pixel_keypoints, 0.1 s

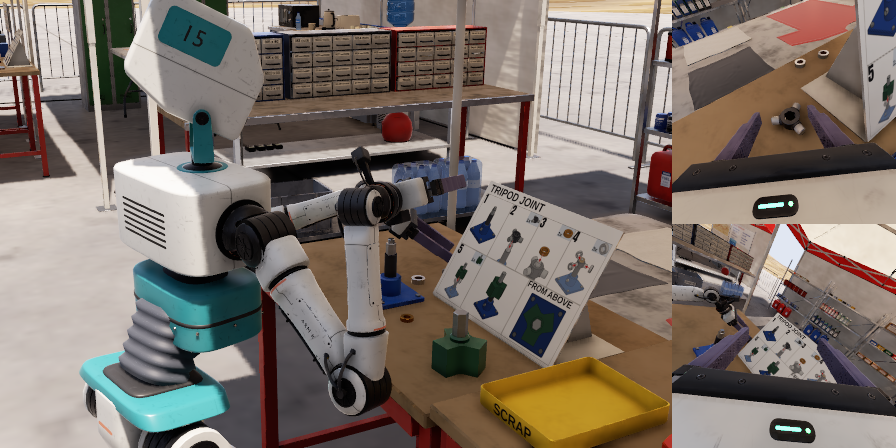R 172 -64 1491, 52 -14 84, 82 -20 -54, 128. L 286 70 1995, 81 57 12, -7 31 -95, 87. Base. Camera 743, 0 -95 -31

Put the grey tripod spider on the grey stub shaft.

R561459500 L577506501616556503613535499 B500500500
